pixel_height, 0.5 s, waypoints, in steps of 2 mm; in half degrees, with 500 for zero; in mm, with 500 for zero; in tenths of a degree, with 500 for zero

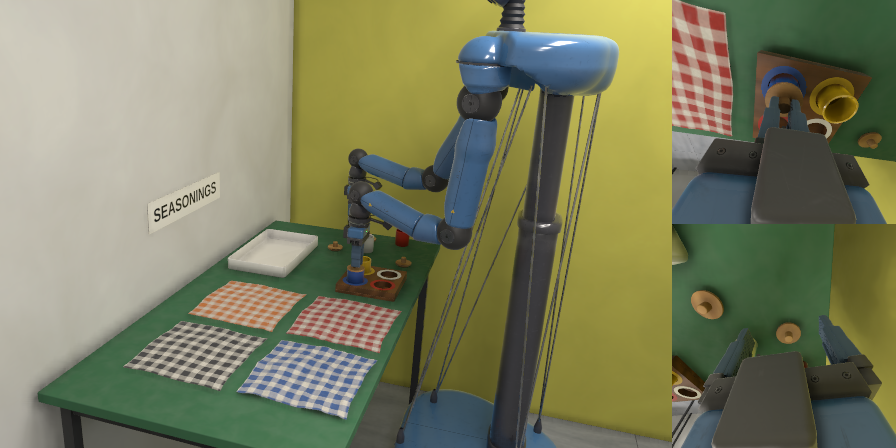R 104 714 2281, 0 100 0, 29 0 96, 94. L 95 721 1811, -1 100 0, 29 0 96, 16. Base. Camera 1614, 1 31 95, 100 -4 0

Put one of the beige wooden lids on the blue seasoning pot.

R354214450 L356261445500500500524 B500500500
